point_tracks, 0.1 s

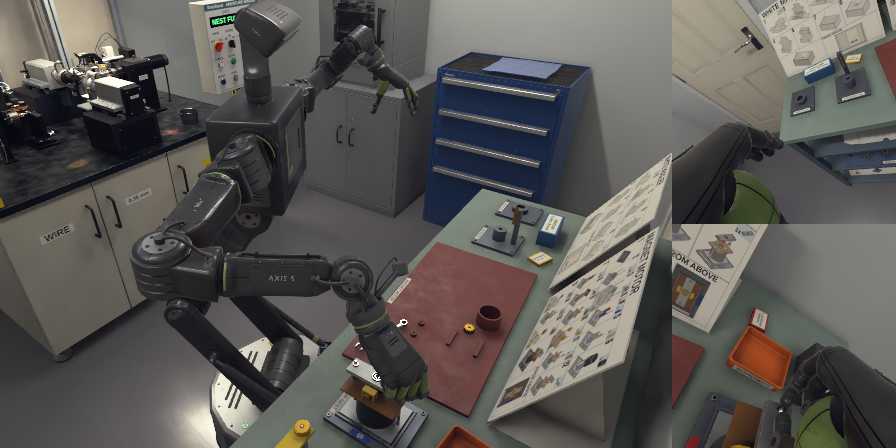R 109 283 793, 2 84 54, 68 38 -62, 0, tips 17 35 106, 19 55 108, 6 44 64, -10 41 57, -21 41 52. L 171 -338 1412, 1 85 53, -99 -7 13, 96, tips 15 12 123, 21 -106 124, 4 -106 125, -13 -107 122, -28 -104 102. Base. Camera 775, -1 -85 -53
0: (404.3, 340.9, 0.729)
1: (395.3, 388.0, 0.799)
2: (404.5, 395.2, 0.787)
3: (0.017, 0.035, 0.106)
4: (0.019, 0.055, 0.108)
5: (0.006, 0.044, 0.064)
6: (-0.010, 0.041, 0.057)
7: (-0.021, 0.041, 0.052)
10: (394.7, 69.0, 1.348)
11: (373.0, 109.2, 1.420)
12: (412.0, 110.7, 1.404)
13: (0.015, 0.012, 0.123)
14: (0.021, -0.106, 0.124)
15: (0.004, -0.106, 0.125)
16: (-0.013, -0.107, 0.122)
17: (-0.028, -0.104, 0.102)
base: (0.000, 0.000, 0.000)

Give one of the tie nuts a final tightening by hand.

0: (403.2, 340.5, 0.731)
1: (396.2, 386.5, 0.803)
2: (401.3, 396.1, 0.787)
3: (0.018, 0.040, 0.103)
4: (0.020, 0.048, 0.104)
5: (0.006, 0.044, 0.063)
7: (-0.021, 0.042, 0.051)
10: (394.6, 68.9, 1.348)
11: (372.9, 109.1, 1.420)
12: (412.0, 110.7, 1.404)
